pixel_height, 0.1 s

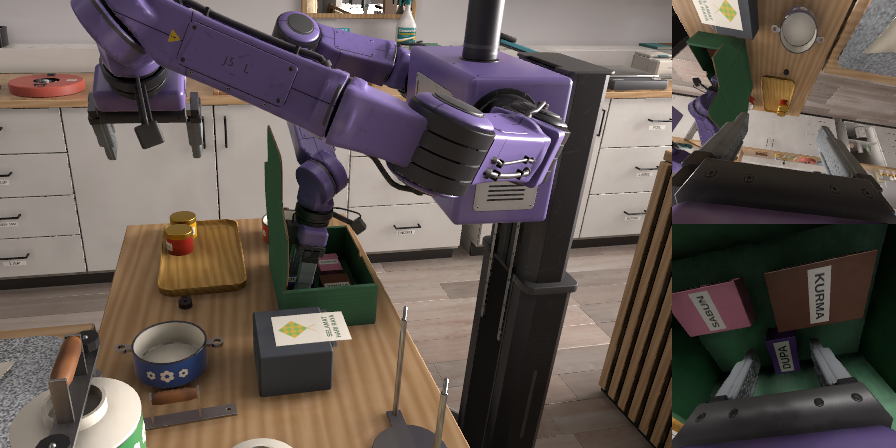R -54 569 974, -19 98 -4, 21 0 -98, 70. L -225 230 721, -10 81 58, -99 0 -17, 94. Base. Camera 603, 1 42 91, 100 -3 0

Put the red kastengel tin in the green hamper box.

R298272045 L153144372 B500500500
